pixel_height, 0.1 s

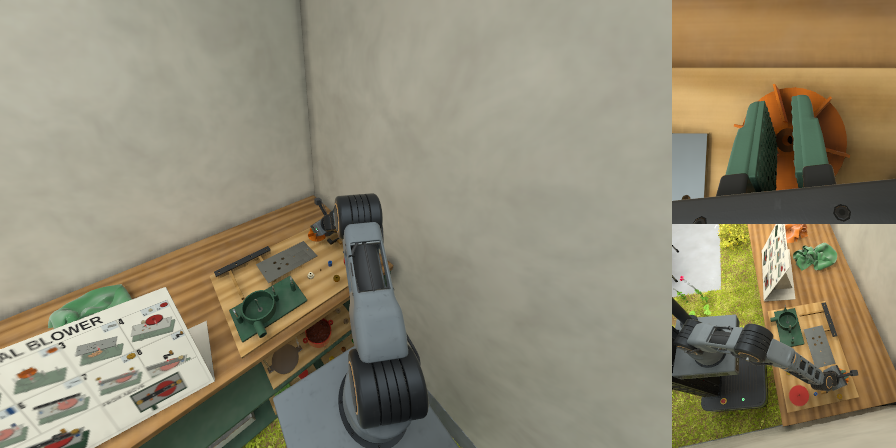R -88 681 721, -54 68 50, 69 0 73, 15. Base. Camera 737, 0 67 74, 100 0 0

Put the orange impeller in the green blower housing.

R314223083500499500486 B500500500
